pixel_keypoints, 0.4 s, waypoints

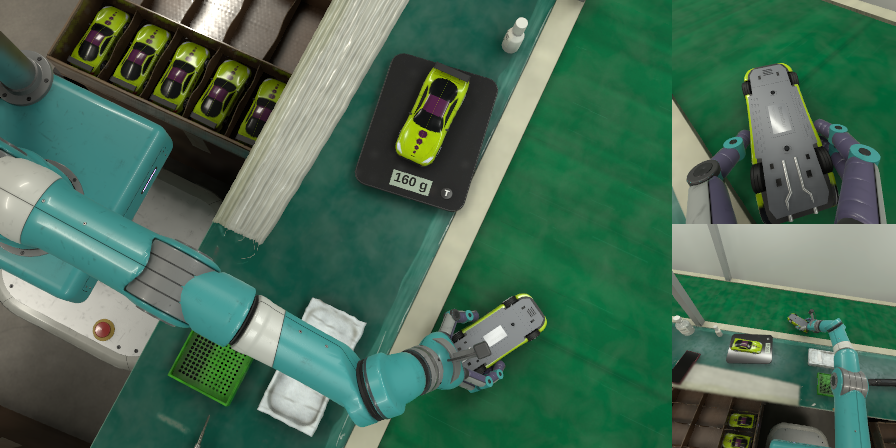R 205 168 1007, 72 -12 69, 35 92 -20, 62, tips 0 -40 123, 10 36 123, -10 38 123. Camera 1047, -1 -21 -98

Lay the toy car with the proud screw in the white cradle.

R591710500636646498652709502t500528494i500477496m500475496
